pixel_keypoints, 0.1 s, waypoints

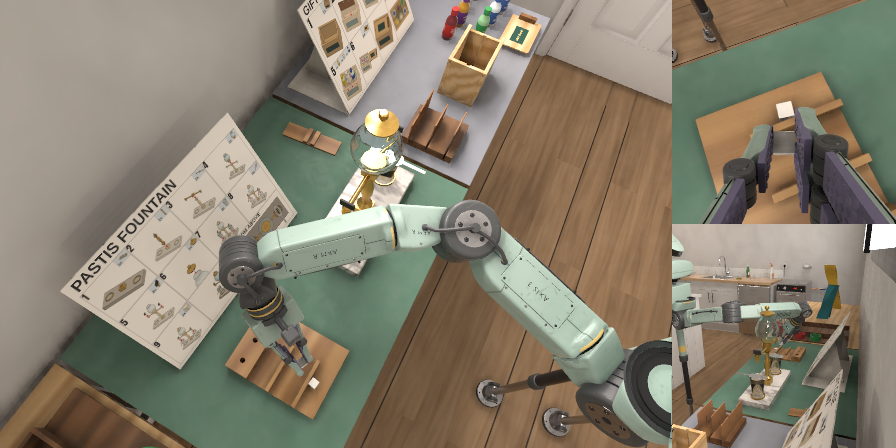R -68 250 845, 33 76 56, -78 55 -30, 15. Base. Camera 961, 4 -44 -90

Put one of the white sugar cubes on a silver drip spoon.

R448619503471684495462692502 B500500500
